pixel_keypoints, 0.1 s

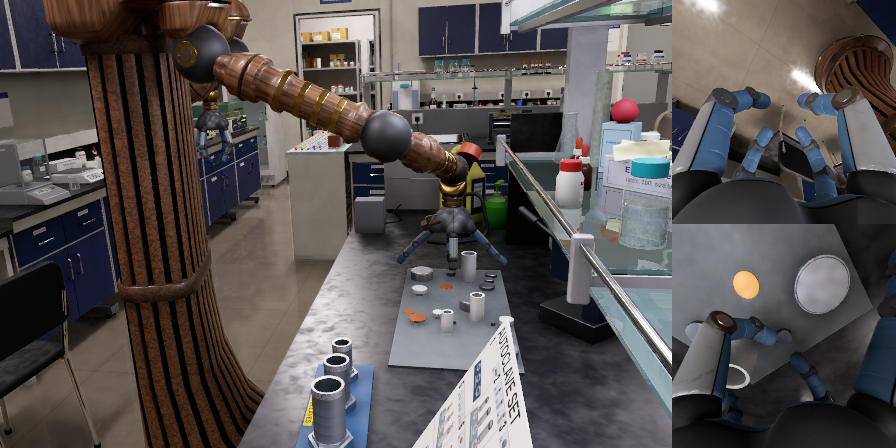R 333 123 1607, 4 96 27, 13 -28 95, 34, tips 0 -26 163, 145 0 157, 0 27 163, -144 0 159. L -467 -260 2163, 4 96 27, 92 7 -38, 60, tips 0 40 179, 39 0 178, 0 -39 178, -39 0 178. Base. Camera 606, -4 -96 -27

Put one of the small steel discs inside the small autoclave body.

R614502499614568496613556502t500500500m500500500r497500497 L377353500387400501372399499t500500500i500500500m500500500r500500500 B500500500
